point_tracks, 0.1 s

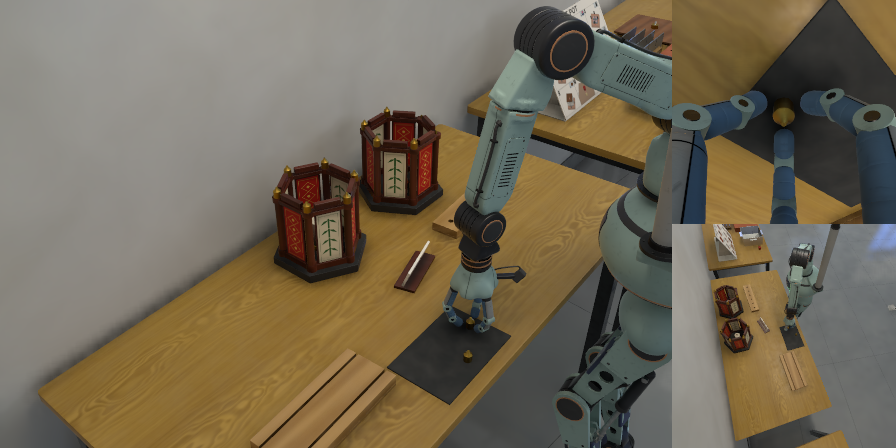R 282 200 1478, 4 81 58, -49 53 -70, 32, tips 0 -24 147, 21 12 147, -20 12 147. Base. Camera 1069, -4 -81 -59
0: (473.8, 274.3, 1.408)
1: (474.0, 310.9, 1.496)
2: (465.3, 326.2, 1.460)
3: (0.000, -0.024, 0.147)
4: (0.021, 0.012, 0.147)
5: (-0.020, 0.012, 0.147)
base: (0.000, 0.000, 0.000)

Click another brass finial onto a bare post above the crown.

0: (473.9, 274.3, 1.408)
1: (473.2, 312.4, 1.492)
2: (466.3, 324.5, 1.463)
3: (0.000, -0.019, 0.146)
4: (0.016, 0.009, 0.146)
5: (-0.016, 0.009, 0.146)
